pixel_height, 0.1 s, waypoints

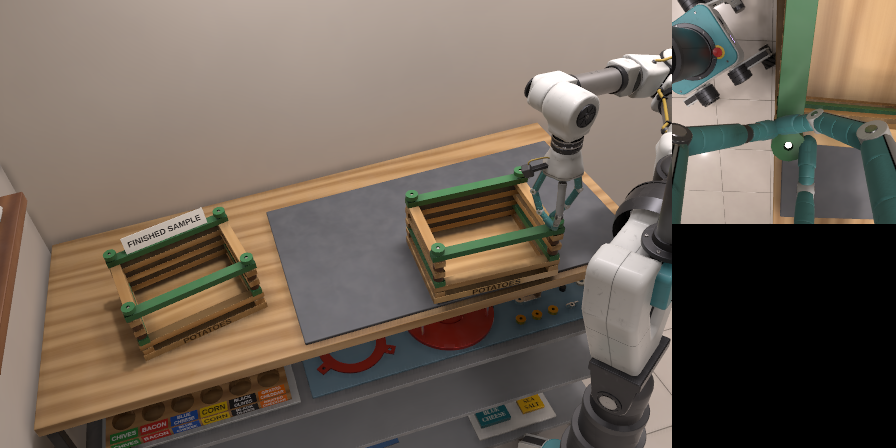R 372 974 1037, 1 100 0, 22 0 97, 14, tips 0 -10 196, 6 -7 194, 5 21 194. Base. Camera 1144, -7 66 74, 99 11 0

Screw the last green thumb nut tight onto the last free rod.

R554221172501592500512t500522492i475495489m514468489 B500500500
